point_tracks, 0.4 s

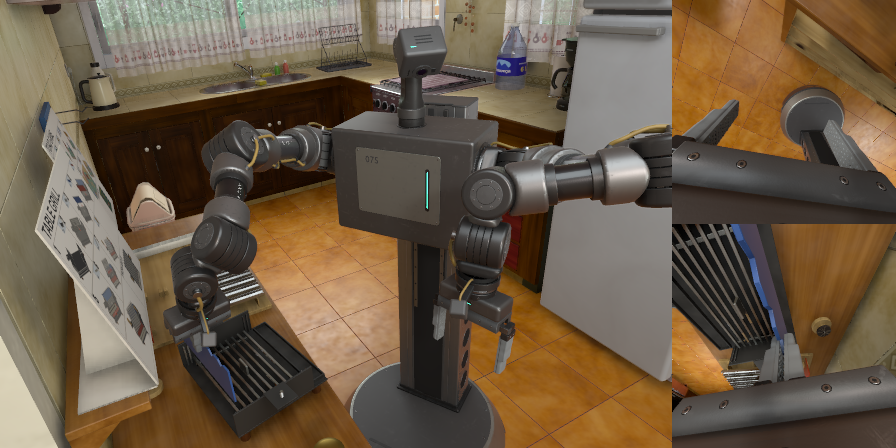R -268 236 934, -14 73 67, -77 34 -53, 4. L 229 214 819, 2 90 44, -69 -30 66, 110. Base. Camera 785, -8 -89 -45
0: (196.1, 305.1, 0.853)
1: (205.0, 339.5, 0.940)
2: (193.9, 345.2, 0.927)
10: (474.9, 288.4, 0.767)
11: (436.0, 329.5, 0.862)
12: (501.6, 365.3, 0.777)
base: (0.000, 0.000, 0.000)

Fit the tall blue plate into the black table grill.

0: (195.0, 306.0, 0.859)
1: (204.9, 342.7, 0.942)
2: (195.4, 347.6, 0.931)
10: (475.2, 288.4, 0.767)
11: (436.2, 329.5, 0.862)
12: (501.8, 365.3, 0.777)
